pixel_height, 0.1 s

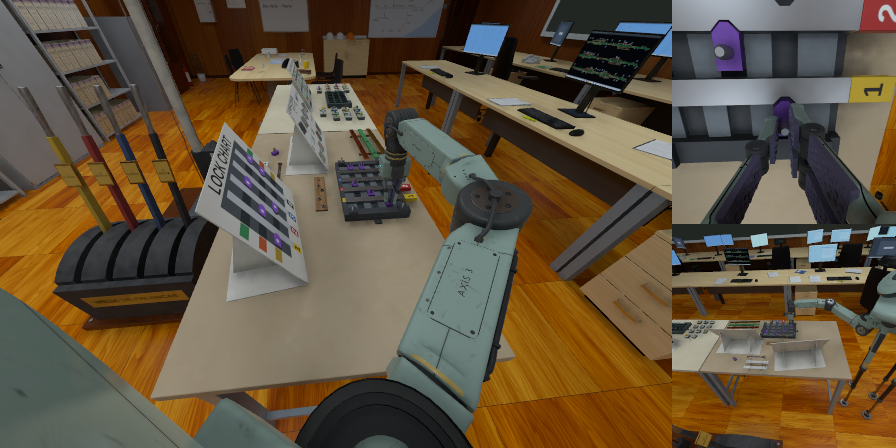R 184 458 623, 4 100 1, 100 -4 8, 9. Base. Camera 515, 0 68 73, 100 0 0

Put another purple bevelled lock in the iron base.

R389196054500500505491 B500500500
